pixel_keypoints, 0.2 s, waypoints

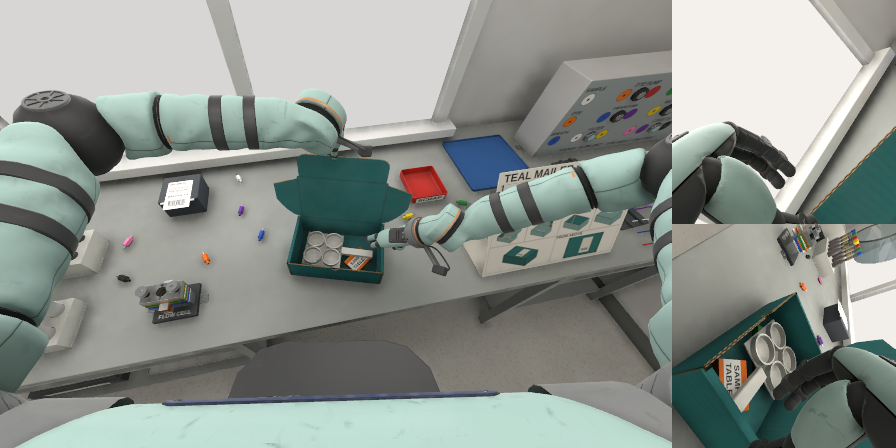R 125 57 663, 4 26 96, -99 -9 7, 38, tips 13 14 105, 18 65 106, 3 65 106. L 1 -172 573, 3 36 93, -13 93 -35, 34, tips 12 -16 105, 18 -63 105, 3 -62 105. Base. Head -1 55. Camera 695, 0 -57 -82

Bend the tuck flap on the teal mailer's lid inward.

R554519541555535535537533533t500506500i500493500m500494500 L498332525499404524501380516t501493500i500505500m500505500 B500500500
